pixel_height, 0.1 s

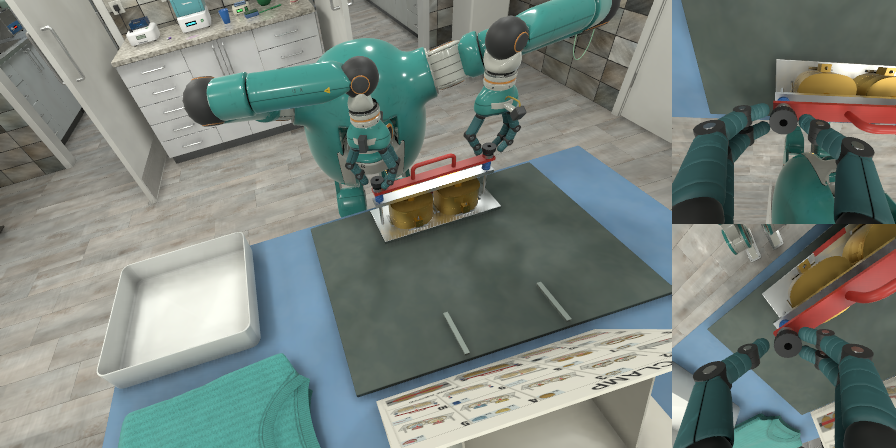R -5 517 652, 2 100 -2, 95 -2 -32, 32, tips 0 -25 145, 12 24 147, -12 24 146. L 261 519 716, -2 100 0, -97 -2 -24, 32, tips 0 25 146, 12 -24 146, -12 -23 147. Base. Camera 686, -13 70 71, 98 18 0

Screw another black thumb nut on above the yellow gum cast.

R374179169499446500499t500501500i500499500m500500500 L488145169501444499500t500500500i500500500m500500500 B500500500
